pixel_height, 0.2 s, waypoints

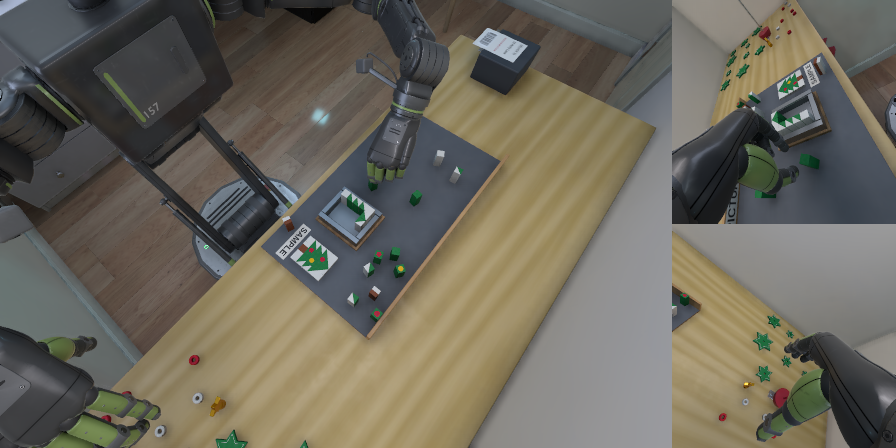R -267 398 -16, 0 100 0, 77 0 -64, 96, tips 15 -12 123, 21 106 124, 4 106 125, -13 107 122, -28 104 102. L 70 589 373, 0 100 -2, 47 2 88, 11, tips 15 -29 125, 15 -66 125, 6 -44 74, -9 -40 66, -21 -39 60. Base. Camera 672, -4 92 40, 100 4 0

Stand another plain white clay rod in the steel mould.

R114378274500500500500 L405160081500491500499t501500500i500500500m500499500r500500500l500500499 B500500500
